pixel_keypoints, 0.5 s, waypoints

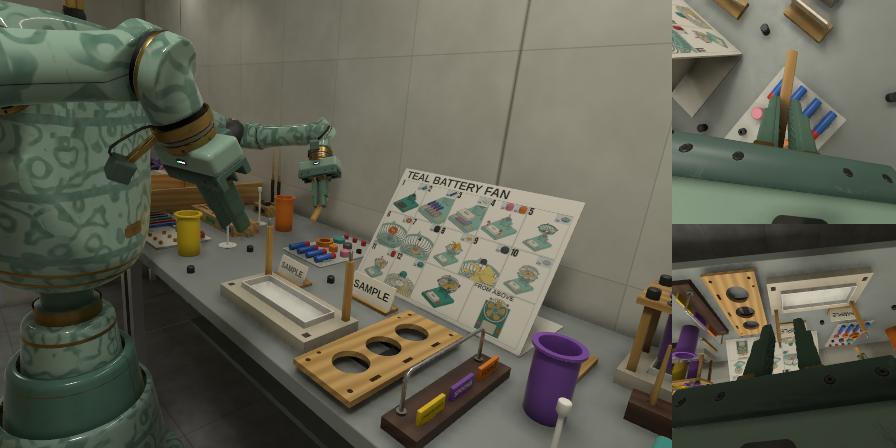R -139 -7 560, 24 75 62, -79 -22 57, 23. L -43 -57 1123, 1 96 -29, -93 11 35, 11. Base. Camera 395, 7 -96 -26

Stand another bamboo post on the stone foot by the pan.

R356375500 L484415375482486385486484378
